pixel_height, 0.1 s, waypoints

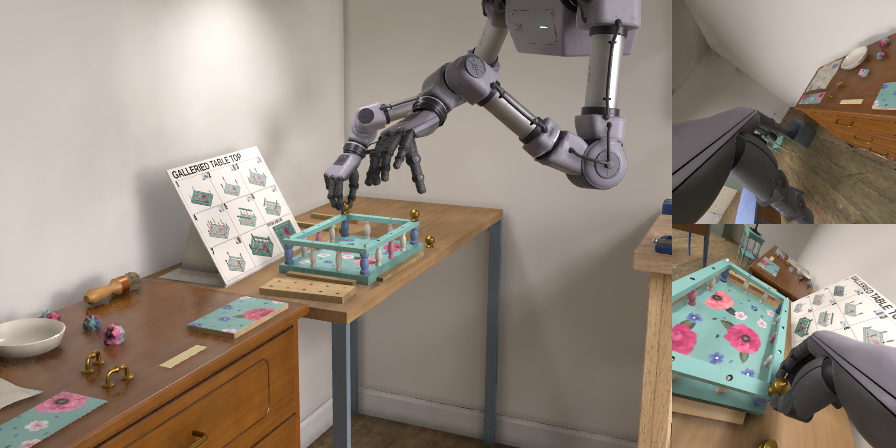R 20 495 2327, 2 100 1, -67 2 -74, 18, tips 15 30 124, 22 64 125, 5 63 125, -12 41 57, -27 38 53. L 107 289 1540, -4 94 -35, 77 26 59, 96, tips 15 12 123, 26 -105 124, 5 -106 125, -16 -106 122, -40 -102 103. Base. Camera 604, 0 23 97, 100 1 0

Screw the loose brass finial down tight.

R344204109500563502486t501513496i500493498m500494497r500500499l500500499 L397182316500500500500 B500501500
